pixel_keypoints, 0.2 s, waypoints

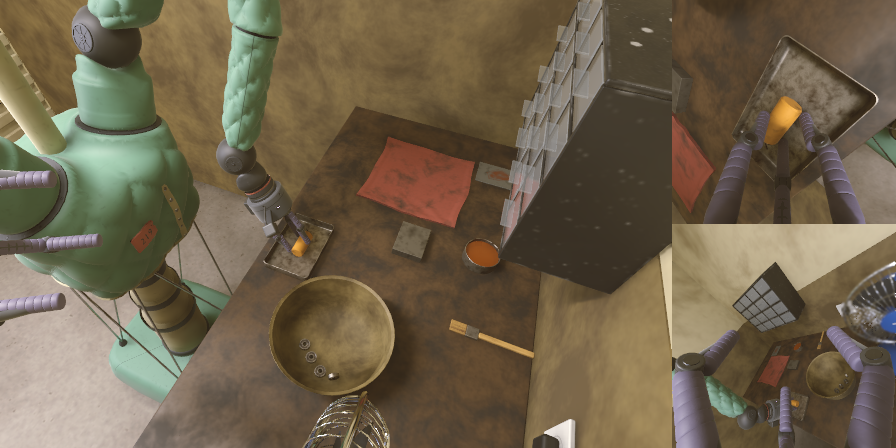R -232 14 352, 98 -9 19, 17 84 -52, 102. L -90 36 914, 43 70 57, -74 63 -22, 40. Camera 767, 2 -62 -78

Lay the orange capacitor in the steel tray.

R111542500251442500228618500 L433465501448538499473506503
